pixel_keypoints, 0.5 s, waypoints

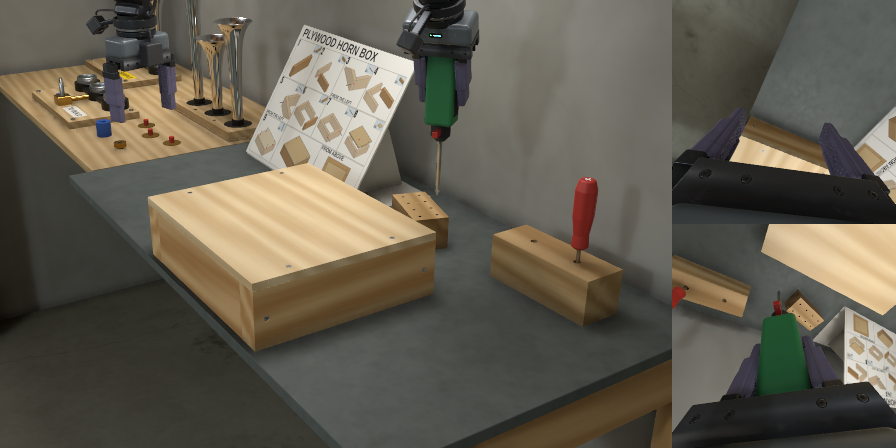R 156 -190 1254, 12 74 66, -93 -15 34, 46. L -324 -196 1464, 1 92 39, 66 -30 69, 94. Base. Camera 612, 0 -92 -40

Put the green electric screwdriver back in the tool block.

R695232494724352475695337492 L301219500 B500500500
